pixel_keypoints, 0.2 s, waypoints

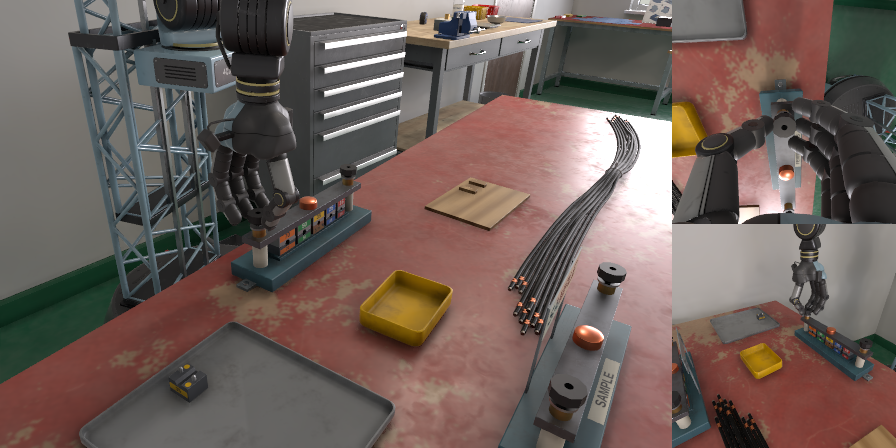R -121 -21 789, -7 87 49, -76 -36 53, 26, tips 0 -25 175, 30 19 176, 0 24 178, -30 18 176. Camera 477, 3 -88 -47

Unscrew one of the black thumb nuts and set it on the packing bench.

R422368504431481514412476490t500508498i500502501m500494499r500502501
